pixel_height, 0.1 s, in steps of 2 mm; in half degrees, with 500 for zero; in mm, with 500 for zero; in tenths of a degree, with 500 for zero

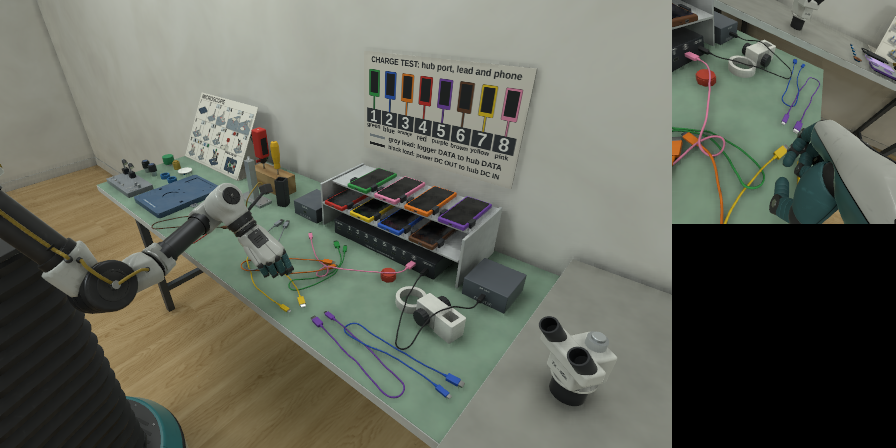R -159 624 798, 19 96 19, 67 1 -74, 5, tips 17 32 107, 18 62 108, 7 43 74, -10 40 66, -22 39 59. Base. Camera 1442, -2 52 85, 100 4 0

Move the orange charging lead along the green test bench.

R281269409500500500501t500499500i500500500m500500499r500500500l500500500
